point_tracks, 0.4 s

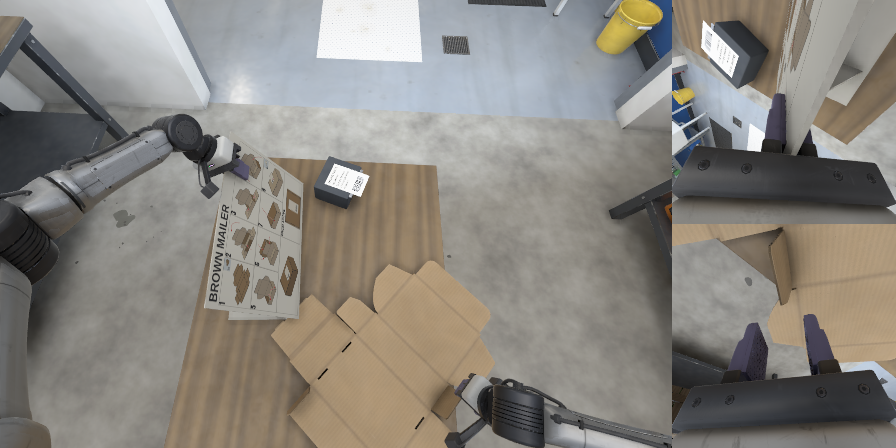R 291 370 649, 0 37 93, -72 -64 26, 40. L -232 -127 752, 51 31 80, -86 20 47, 3. Base. Head 3 68. Camera 1669, 0 -38 -93
0: (500.0, 407.2, 0.538)
1: (483.5, 407.8, 0.642)
2: (459.9, 385.7, 0.657)
10: (199.1, 146.4, 0.655)
11: (237.9, 172.6, 0.757)
12: (244.5, 170.1, 0.746)
base: (0.000, 0.000, 0.000)
head: (0.058, 1.183)

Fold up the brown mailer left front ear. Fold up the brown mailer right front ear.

0: (487.6, 421.1, 0.530)
1: (472.8, 419.6, 0.633)
2: (449.3, 396.6, 0.649)
10: (198.9, 147.1, 0.656)
11: (236.0, 174.3, 0.760)
12: (246.4, 170.2, 0.743)
